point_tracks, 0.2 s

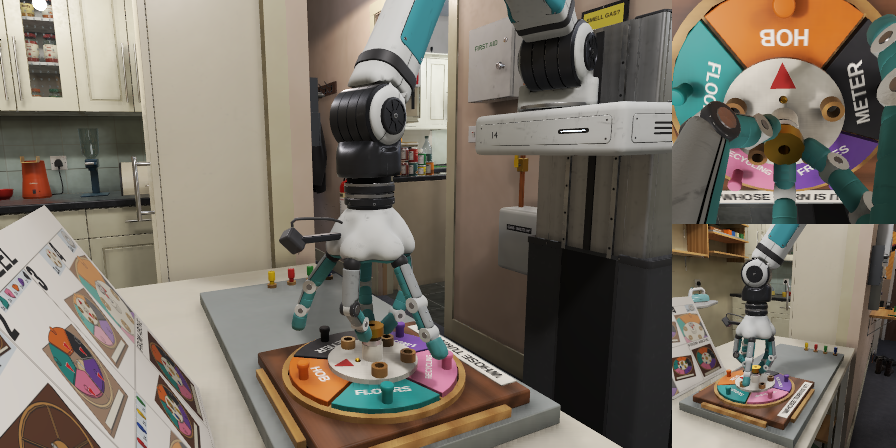R 44 126 564, 3 99 16, 51 -15 85, 22, tips 0 -18 145, 89 -29 145, 12 15 146, -11 16 146, -96 -31 143. Base. Camera 319, -3 -99 -16
0: (369.0, 229.4, 0.544)
1: (362.7, 330.6, 0.546)
2: (377.8, 319.1, 0.581)
3: (0.000, -0.018, 0.145)
4: (0.089, -0.029, 0.145)
5: (0.012, 0.015, 0.146)
6: (-0.011, 0.016, 0.146)
7: (-0.096, -0.031, 0.143)
base: (0.000, 0.000, 0.000)

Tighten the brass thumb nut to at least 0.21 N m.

0: (369.4, 229.4, 0.545)
1: (366.0, 328.3, 0.553)
2: (375.5, 320.9, 0.576)
3: (0.001, 0.002, 0.133)
5: (-0.001, 0.003, 0.136)
6: (0.002, 0.000, 0.134)
7: (-0.099, -0.032, 0.141)
